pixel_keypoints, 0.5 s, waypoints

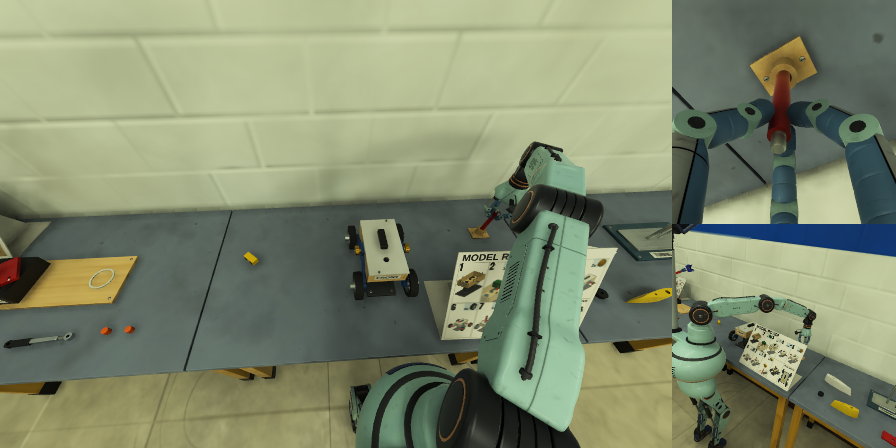R 593 -37 856, 0 62 78, -56 -65 52, 10, tips 0 -17 146, 10 6 146, -10 6 146. Base. Camera 767, 0 -62 -78

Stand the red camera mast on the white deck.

R683430441665472451660467444t500509496i489493494m511493494 B500500500
